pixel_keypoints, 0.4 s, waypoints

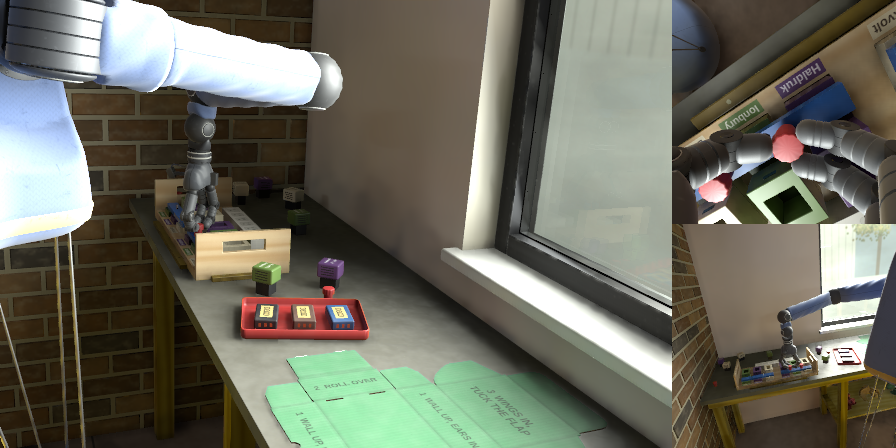R -356 13 1958, -7 96 28, 25 -26 93, 16, tips 0 -20 158, 15 19 160, -15 18 160. Base. Camera 1518, 6 -96 -28

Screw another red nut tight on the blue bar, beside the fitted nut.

R363437500361508498364501502t500497500i500505500m500504500 B500500500
